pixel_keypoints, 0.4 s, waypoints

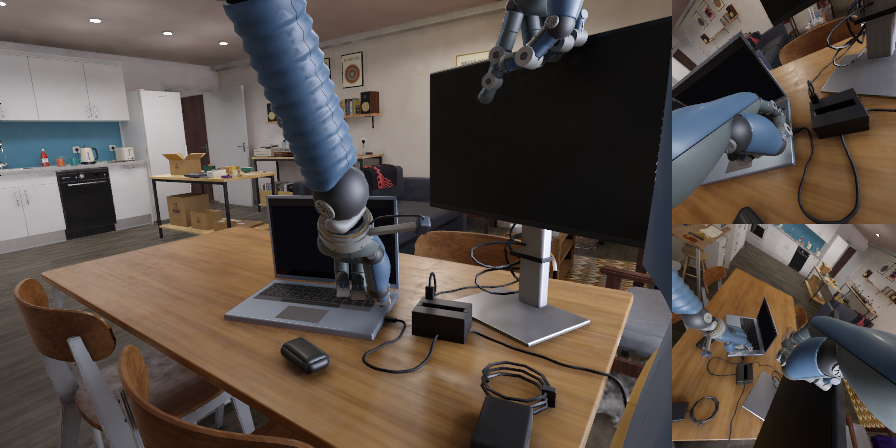R 323 -215 630, 4 98 21, -53 -15 83, 0, tips 56 123 152, 49 169 198, 9 64 103, -19 60 95. L 64 185 800, 5 97 25, -11 25 -96, 0, tips 56 -124 151, 50 -175 193, 9 -64 103, -18 -60 95. Camera 1125, -5 -98 -21

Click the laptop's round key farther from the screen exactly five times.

R713163499714289500702291500t500500500i500506496m500500500r500500500 L529558501531649500532641500t500500500i499499500m500500500r500500500
